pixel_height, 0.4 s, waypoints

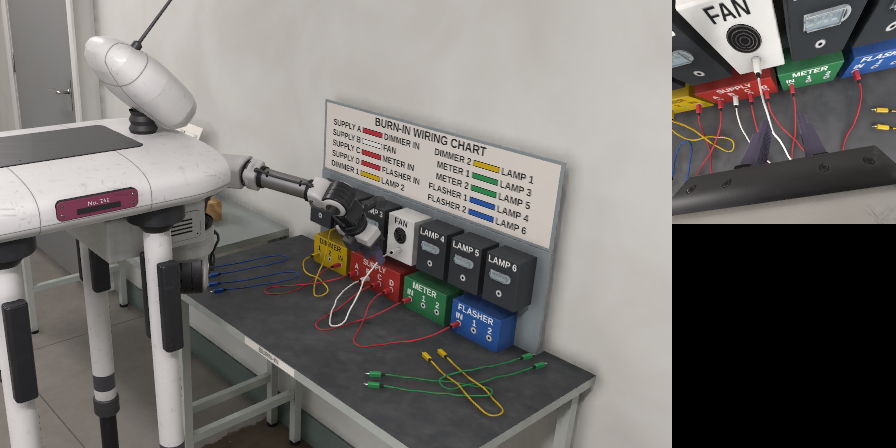R 123 742 1743, 43 81 40, 67 1 -74, 37. Camera 922, 1 35 94, 100 -4 0

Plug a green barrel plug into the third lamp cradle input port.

R419292145499489501500
